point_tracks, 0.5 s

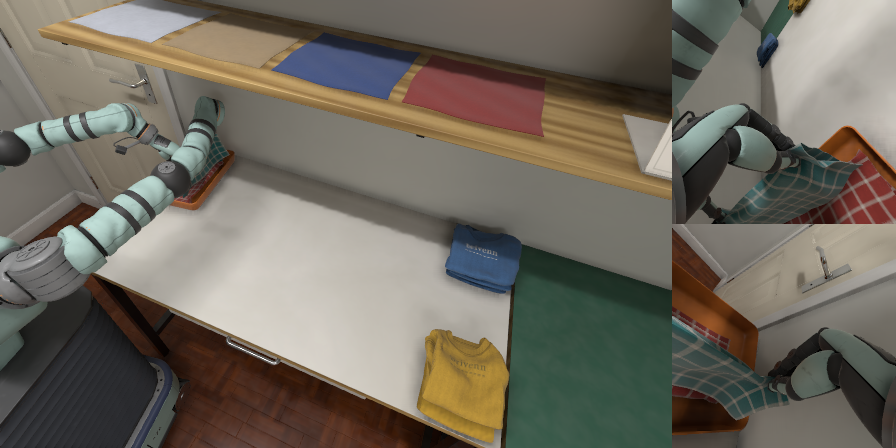R -445 -312 1207, 6 43 90, -72 -61 34, 0, tips 12 33 105, 18 41 105, 4 39 105. L -493 -180 1085, 7 58 81, -99 -8 14, 0, tips 12 -33 105, 18 -42 105, 3 -39 106. Base. Camera 1641, 5 -67 -74
0: (194.5, 110.1, 1.099)
1: (210.8, 136.3, 1.204)
2: (207.4, 133.3, 1.211)
3: (0.012, 0.033, 0.105)
4: (0.018, 0.041, 0.105)
5: (0.004, 0.039, 0.105)
10: (161.5, 136.6, 0.988)
11: (176.8, 166.2, 1.086)
12: (182.6, 166.5, 1.083)
13: (0.012, -0.033, 0.105)
14: (0.018, -0.042, 0.105)
15: (0.003, -0.039, 0.106)
base: (0.000, 0.000, 0.000)

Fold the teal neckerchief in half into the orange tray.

0: (197.8, 114.1, 1.107)
1: (213.6, 139.8, 1.212)
2: (210.3, 136.7, 1.219)
3: (0.019, 0.073, 0.079)
4: (0.014, 0.014, 0.088)
5: (0.005, 0.025, 0.096)
10: (165.2, 140.4, 0.995)
11: (180.2, 169.4, 1.094)
12: (185.9, 169.7, 1.091)
13: (0.019, -0.075, 0.078)
14: (0.015, -0.015, 0.089)
15: (0.005, -0.024, 0.096)
